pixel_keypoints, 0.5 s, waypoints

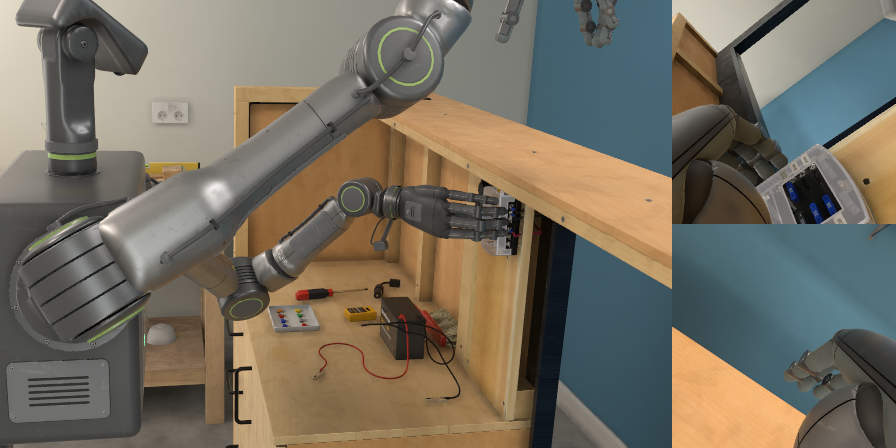R 302 -269 1180, -4 97 25, 98 -1 19, 114, tips 18 -13 147, 25 124 148, 5 125 149, -15 125 145, -33 123 122. L 281 -5 1543, 98 -1 20, -19 -27 94, 87, tips 20 -4 148, 25 -109 149, 5 -108 149, -15 -108 145, -33 -106 130. Camera 759, 3 -97 -25

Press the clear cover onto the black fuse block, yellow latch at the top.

R718111500665213500753217500 L566485482611484500644494482t498516499i500485499m500483500r500483500l499483493
